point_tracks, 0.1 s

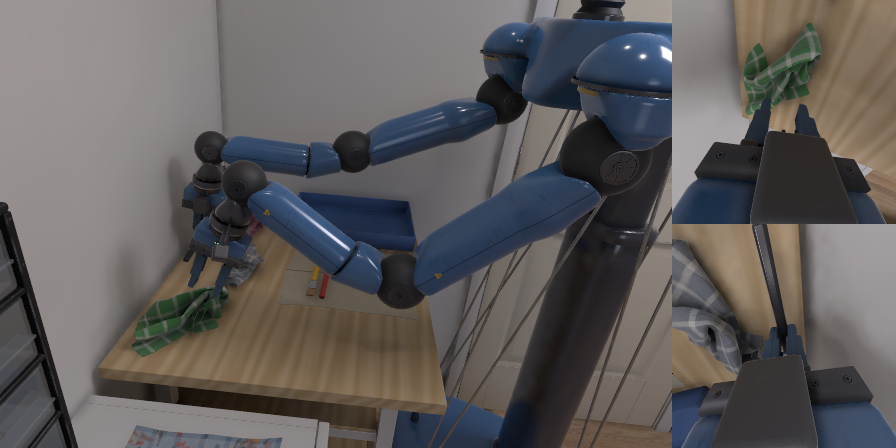R -329 24 1087, -23 87 44, -97 -23 -6, 12. L -245 113 836, -41 82 41, 91 41 9, 37. Base. Camera 583, 6 -90 -44
0: (206.1, 188.7, 1.034)
1: (207.4, 234.3, 1.088)
2: (194.4, 231.4, 1.086)
10: (224.8, 231.2, 0.787)
11: (219.5, 288.7, 0.838)
12: (191.3, 276.7, 0.833)
base: (0.000, 0.000, 0.000)

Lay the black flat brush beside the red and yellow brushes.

0: (205.4, 180.9, 1.026)
1: (206.0, 227.1, 1.079)
2: (194.4, 224.4, 1.077)
10: (225.1, 231.7, 0.787)
11: (219.7, 289.0, 0.839)
12: (191.5, 277.1, 0.834)
